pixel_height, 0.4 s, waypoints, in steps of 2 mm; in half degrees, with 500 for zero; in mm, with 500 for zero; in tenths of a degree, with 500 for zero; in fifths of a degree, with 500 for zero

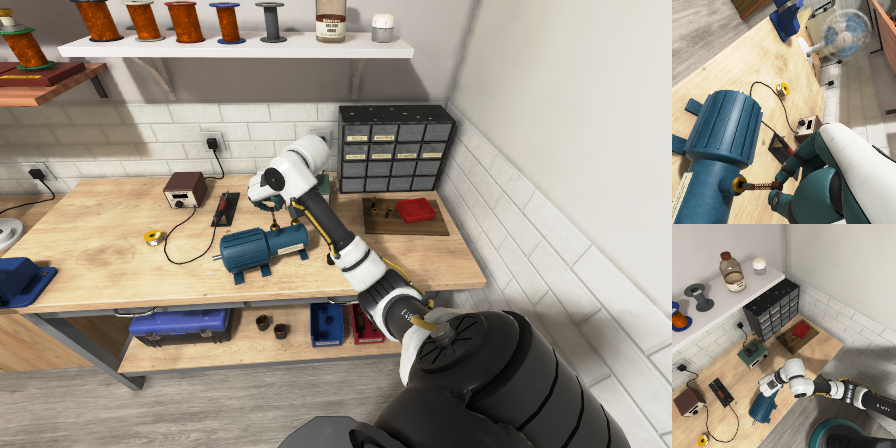R -154 458 547, 0 91 42, -100 0 -1, 0, tips 15 36 124, 16 58 125, 7 44 65, -10 42 58, -22 41 53. Base. Head -46 42. Camera 1465, 1 68 73, 100 -2 0

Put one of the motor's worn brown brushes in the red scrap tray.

R284195511491518500501t501505499i501495499m500500499l501500499 B500500500 E503500
